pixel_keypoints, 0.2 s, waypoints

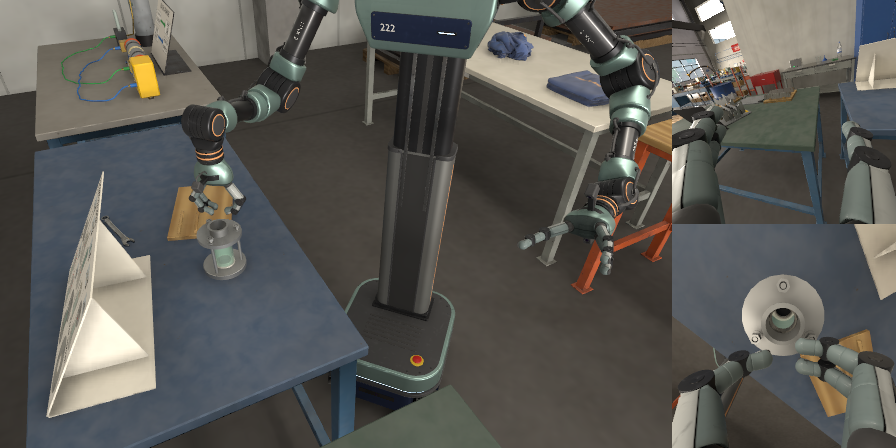R -278 -27 1131, 0 80 60, -98 -13 18, 22, tips 0 -20 129, 12 19 131, -12 19 131. L 420 53 865, -71 48 -52, -66 -19 72, 126, tips 0 75 145, 12 -74 147, -12 -74 147. Base. Camera 808, 0 -80 -60

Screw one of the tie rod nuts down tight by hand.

R369415504385477509370480497t500501500i500500500m500499500 L752495500 B500500500
